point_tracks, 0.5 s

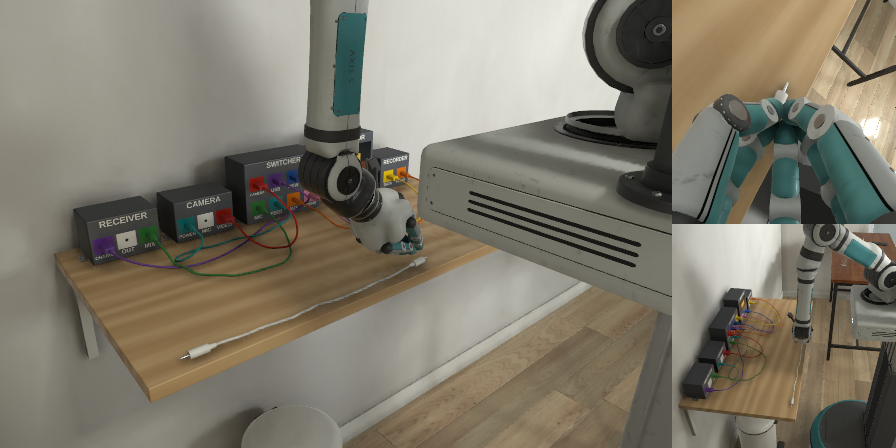R 126 35 888, 53 42 73, 51 53 -68, 6, tips 0 -14 148, 10 -4 149, 10 8 152, -2 6 150, -10 -4 150. Base. Camera 1336, 1 -93 -38
0: (374.5, 213.4, 0.800)
1: (403.0, 239.2, 0.897)
2: (412.0, 247.4, 0.879)
3: (0.000, -0.014, 0.148)
4: (0.010, -0.004, 0.149)
5: (0.010, 0.008, 0.152)
6: (-0.002, 0.006, 0.150)
7: (-0.010, -0.004, 0.150)
base: (0.000, 0.000, 0.000)

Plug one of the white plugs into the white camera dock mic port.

0: (371.6, 216.7, 0.787)
1: (396.5, 238.7, 0.892)
2: (413.2, 254.4, 0.860)
3: (0.000, -0.024, 0.146)
4: (0.025, -0.006, 0.147)
5: (0.010, 0.017, 0.147)
6: (-0.012, 0.017, 0.147)
7: (-0.024, -0.006, 0.147)
